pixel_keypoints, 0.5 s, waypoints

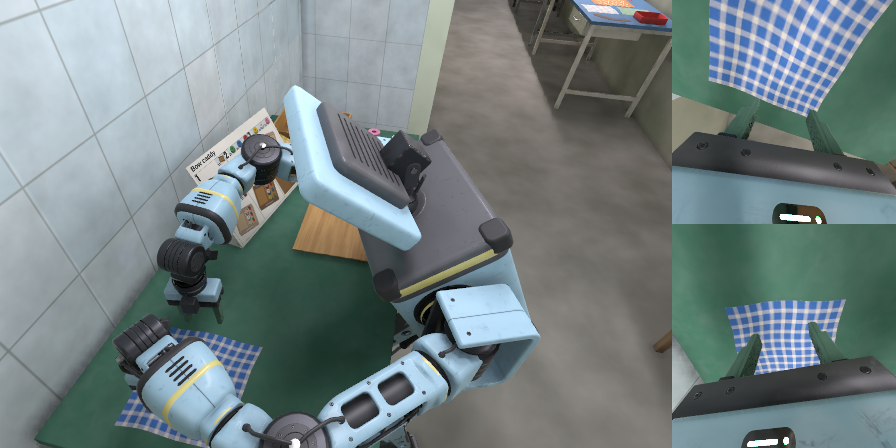R -313 221 918, -2 74 68, 100 5 -2, 66. L -323 348 782, -3 73 68, 100 4 0, 66. Base. Camera 912, 3 -73 -68

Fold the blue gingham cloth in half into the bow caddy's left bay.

R363624543358662545390672534 L318745552353789541316776553 B500500500
